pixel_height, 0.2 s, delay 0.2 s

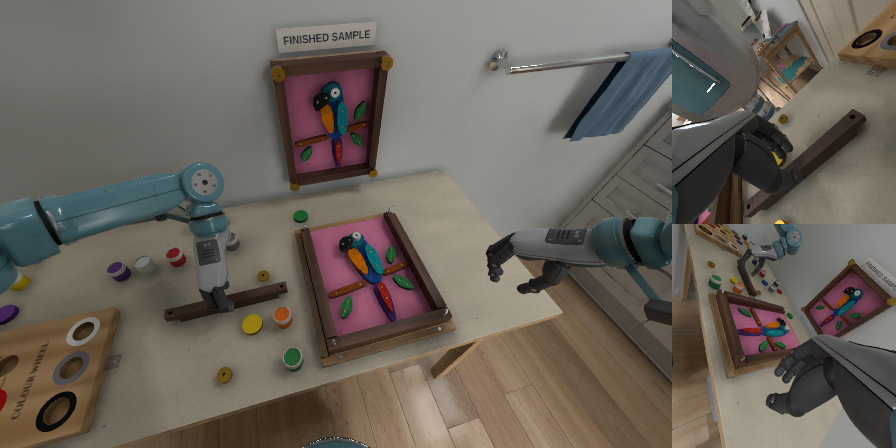R 294 409 236, 0 100 0, -76 0 65, 27, tips 15 26 125, 24 67 126, 6 68 125. L -221 502 258, 0 100 0, -26 0 96, 28, tips 15 -26 125, 24 -68 125, 6 -69 126. Base. Head 0 49. Camera 555, 0 75 66, 100 0 0

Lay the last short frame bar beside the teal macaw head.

R510279145500500500501t500499500i500500500m500500500 L227298031500500500502t500501500i500499500m500499500 B500500500 E500500
